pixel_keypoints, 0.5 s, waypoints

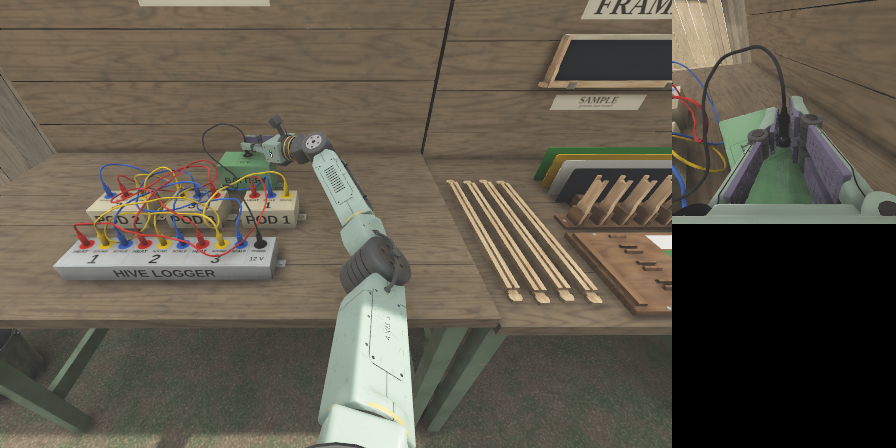R -250 -228 849, -85 -19 49, 50 -56 66, 11. Base. Head 0 40. Camera 503, 0 -77 -64

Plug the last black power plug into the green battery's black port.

R445392514412393522417389513
